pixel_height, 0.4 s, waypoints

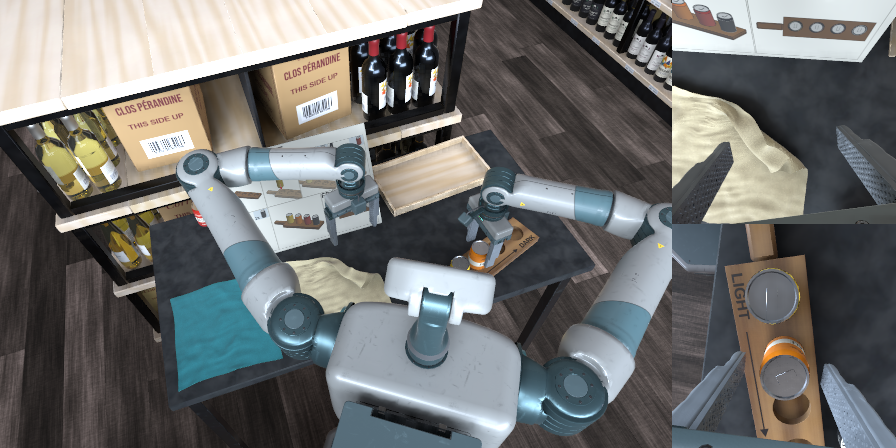R 316 1119 739, 1 100 0, -36 0 93, 81. L -21 1063 779, 0 100 0, 88 0 48, 110. Base. Camera 1205, -5 80 60, 100 7 0

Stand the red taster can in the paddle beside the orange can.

R486247142500519500477 L313231141500500500500 B500500500
